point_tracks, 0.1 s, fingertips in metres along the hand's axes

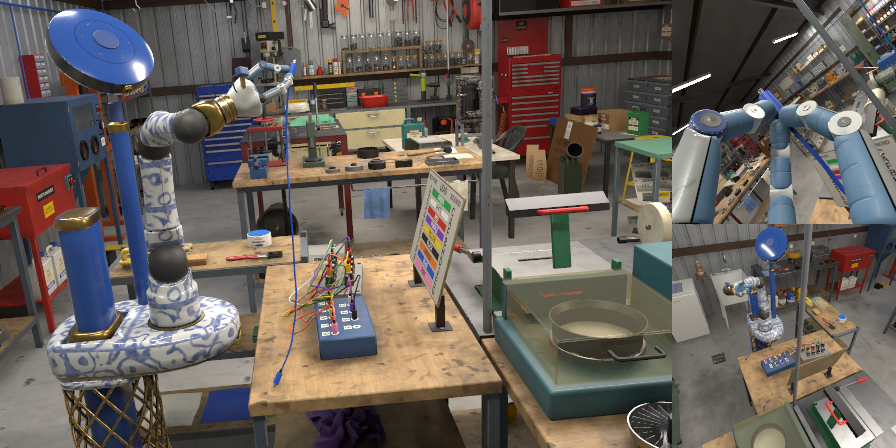R -110 -331 1421, 81 -49 32, 47 87 14, 5, tips 0 -17 147, 7 0 142, -7 0 142. Base. Camera 1685, -7 -96 -27
0: (241.4, 99.5, 1.382)
1: (284.1, 71.9, 1.419)
2: (289.4, 81.9, 1.423)
3 thumb: (0.000, -0.017, 0.147)
4 index: (0.007, 0.000, 0.142)
5 middle: (-0.007, 0.000, 0.142)
base: (0.000, 0.000, 0.000)

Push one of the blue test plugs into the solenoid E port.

0: (242.4, 102.4, 1.424)
1: (285.2, 81.0, 1.472)
2: (290.1, 91.3, 1.472)
3 thumb: (0.000, -0.016, 0.146)
4 index: (-0.009, -0.004, 0.131)
5 middle: (0.008, -0.003, 0.133)
